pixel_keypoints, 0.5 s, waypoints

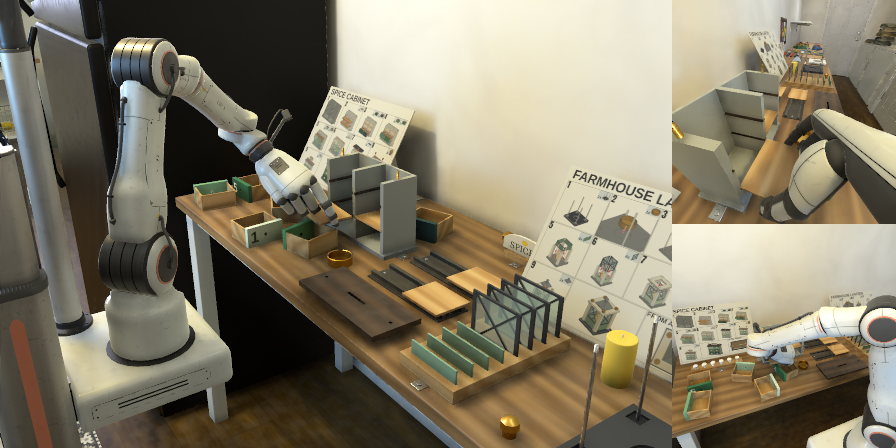R -37 -31 1658, 46 68 57, 49 34 -80, 71, tips 22 4 177, 21 129 178, 9 64 89, -14 61 79, -31 59 72. Base. Camera 694, -2 -92 -39

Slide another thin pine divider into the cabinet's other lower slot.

R462428501479472497493487505t501520500i501481501m500499500r499500500l501500500 B500500500
